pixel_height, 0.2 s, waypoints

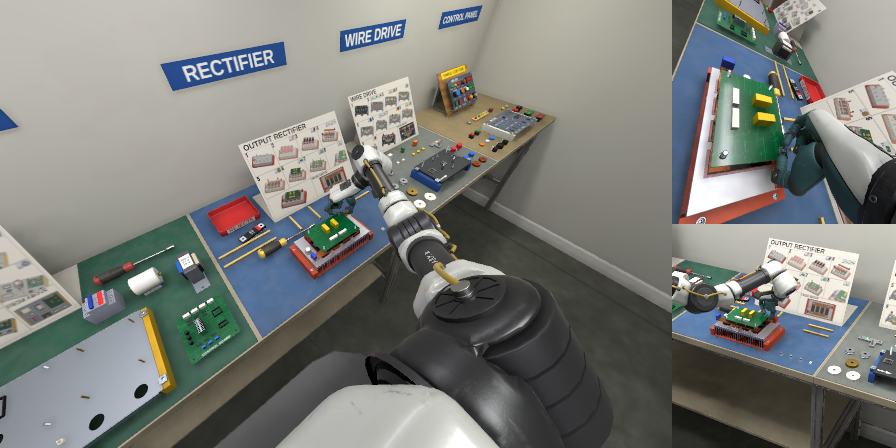R 9 620 598, -8 100 -2, -99 -8 -13, 7, tips 18 30 105, 19 61 108, 6 43 70, -10 41 62, -22 39 56. Base. Head -39 48. Camera 698, 0 75 67, 100 0 0

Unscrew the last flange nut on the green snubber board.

R338213080501529500501t500500501i500500500m500500500r500500500l500500500 B500500500
